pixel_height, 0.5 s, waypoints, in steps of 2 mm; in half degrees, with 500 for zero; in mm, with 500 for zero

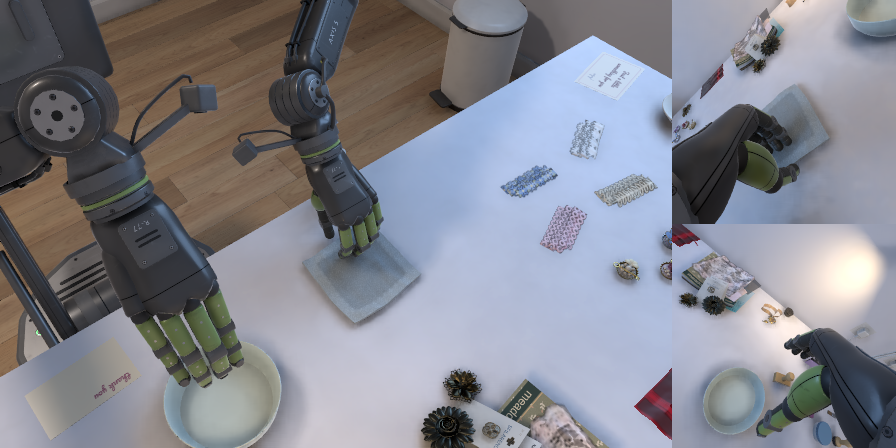R -137 505 288, 0 100 0, 61 0 -79, 96, tips 15 -12 123, 21 106 124, 4 106 125, -13 107 122, -28 104 102. L -1 713 534, 1 100 1, -59 0 81, 26, tips 15 -26 124, 21 -67 126, 4 -67 126, -12 -68 122, -28 -70 109. Camera 1484, 0 78 62, 100 1 0

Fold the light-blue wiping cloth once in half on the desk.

R197315490 L337241384499502500501t500500500i500500500m500500500r500500500l500500500
